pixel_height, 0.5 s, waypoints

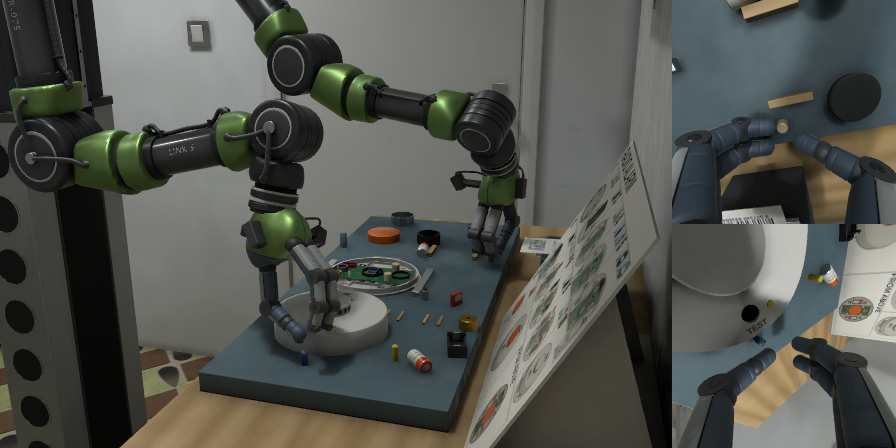R -43 351 782, 33 77 -55, 73 -58 -37, 17, tips 0 -18 146, 12 17 147, -12 17 147. L 253 393 1134, -5 100 -2, 62 5 79, 17, tips 0 18 130, 12 -17 131, -12 -16 131. Base. Camera 431, -1 28 96, 100 3 0

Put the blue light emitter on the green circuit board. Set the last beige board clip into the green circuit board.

R306325077496412528501i500500500m500500500 L494253038500500500501t500500500i500500500m500500500 B500500500
